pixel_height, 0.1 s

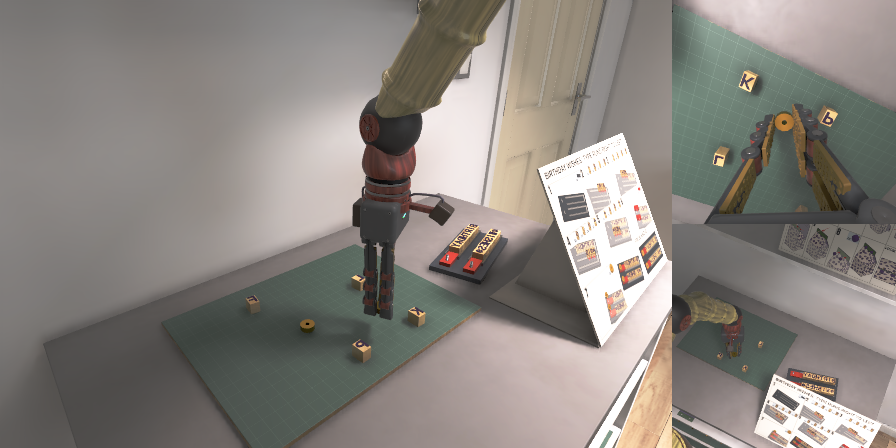R 71 372 542, 0 100 1, -39 1 -92, 22. Base. Camera 445, 0 40 91, 100 1 0

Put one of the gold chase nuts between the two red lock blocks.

R397283076499462499494 B500500500
